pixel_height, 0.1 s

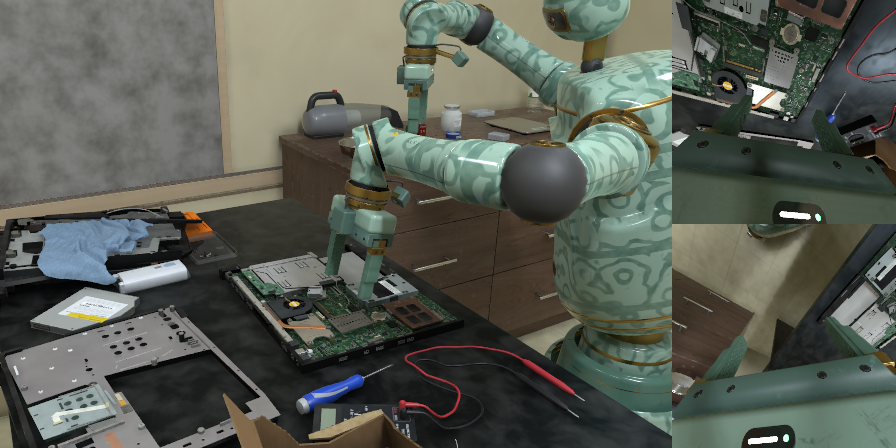R 173 268 1313, 0 100 0, -26 0 -96, 110. L 22 428 883, -20 98 -10, 52 2 -85, 84. Camera 532, 0 36 93, 100 -1 0

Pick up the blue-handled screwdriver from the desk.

R416120264 L339293108505495492500
